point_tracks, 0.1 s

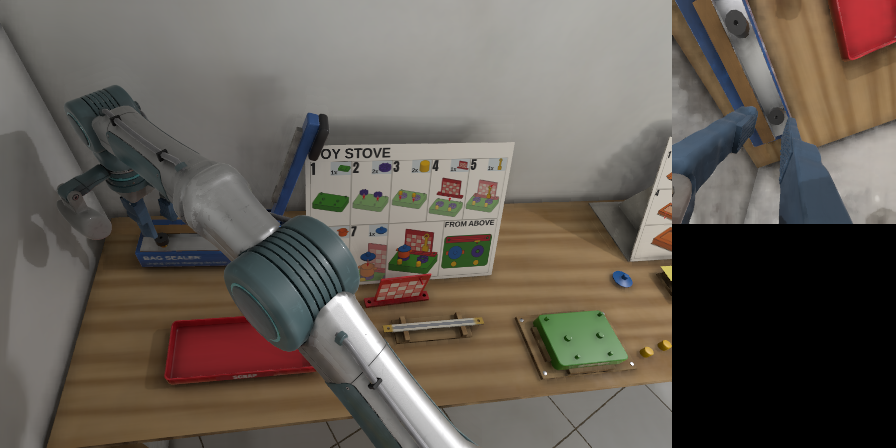R -347 8 752, -10 62 77, -54 62 -57, 34. Base. Camera 752, 9 -62 -78
0: (131.6, 182.3, 0.659)
1: (161.5, 218.4, 0.767)
2: (138.4, 236.5, 0.736)
base: (0.000, 0.000, 0.000)

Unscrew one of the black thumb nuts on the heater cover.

0: (132.7, 184.8, 0.663)
1: (162.3, 220.3, 0.771)
2: (139.3, 238.3, 0.740)
